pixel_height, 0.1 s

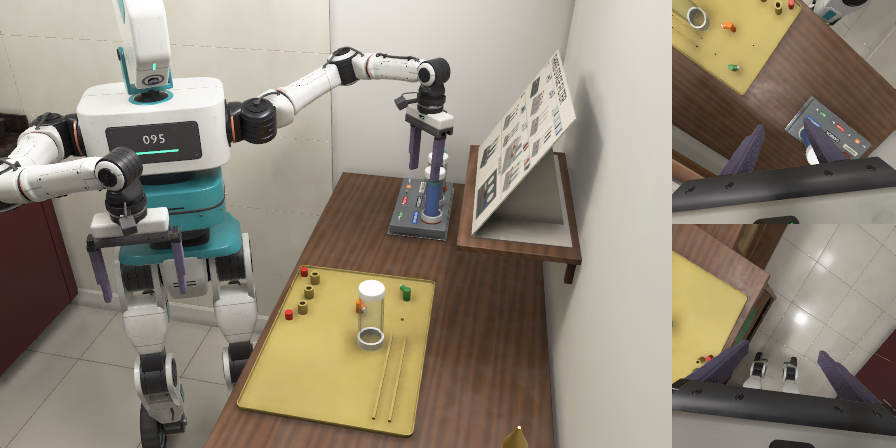R -375 733 947, 0 100 0, -99 0 -17, 128. L 217 735 1438, -3 100 -1, -54 -1 84, 72. Base. Camera 985, -1 53 85, 100 1 0

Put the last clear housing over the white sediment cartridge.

R145289252 L417179248498481502504 B500500500
